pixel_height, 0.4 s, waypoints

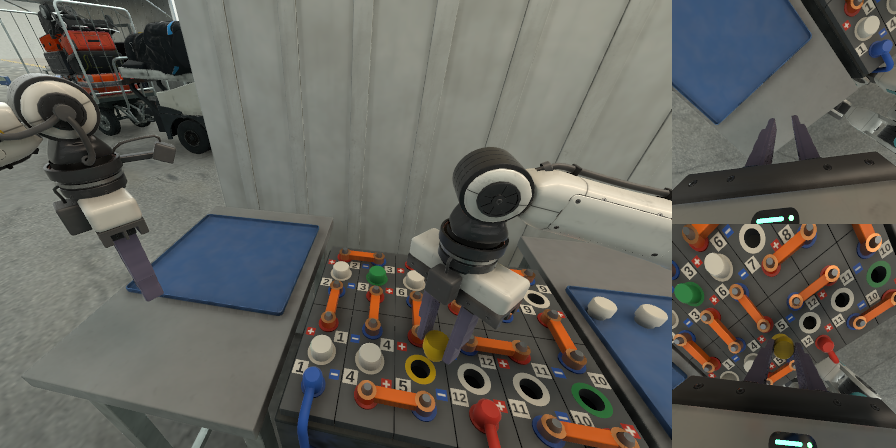R 154 373 248, 1 100 0, 56 0 -83, 36. L -295 311 306, 0 100 0, 73 0 -68, 30. Base. Camera 462, 0 54 84, 100 0 0

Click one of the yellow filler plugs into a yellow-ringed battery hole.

R425348072500500500464 L147284151500500500500 B500500500
